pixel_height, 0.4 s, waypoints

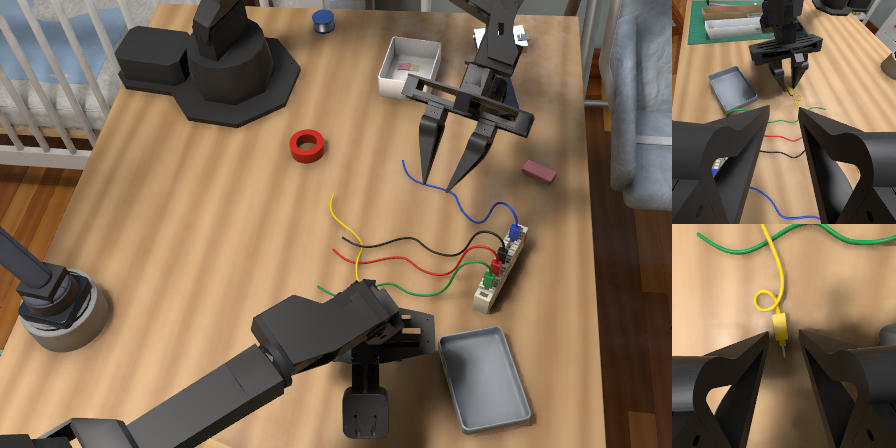R -24 818 406, -1 96 29, 100 2 -3, 27. L 68 670 544, -39 61 -69, -89 -5 46, 26. Camera 833, -6 81 59, 100 8 0

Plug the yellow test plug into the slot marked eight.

R367347013500501500500 L438178163500501499501
